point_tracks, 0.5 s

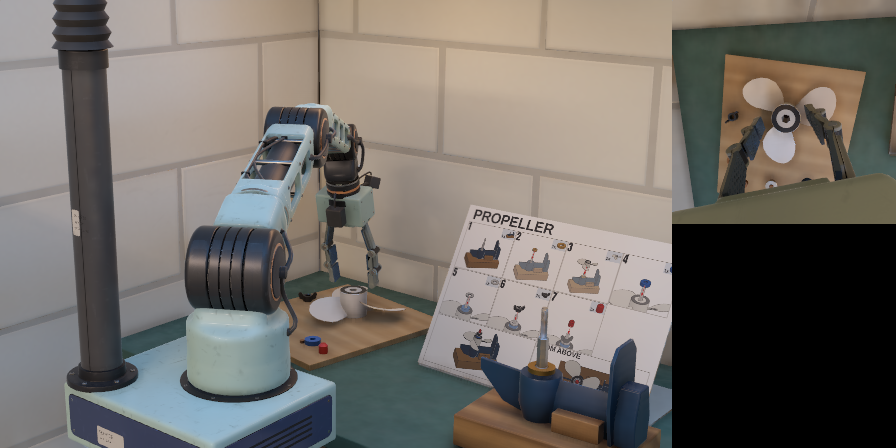R 34 98 2107, 11 89 45, 88 12 -45, 72. Base. Camera 744, 0 -96 -26
0: (346.1, 218.3, 2.054)
1: (331.6, 269.5, 2.128)
2: (373.5, 276.1, 2.087)
base: (0.000, 0.000, 0.000)

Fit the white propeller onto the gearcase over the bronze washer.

0: (346.5, 229.6, 2.059)
1: (332.1, 280.2, 2.134)
2: (373.9, 287.1, 2.092)
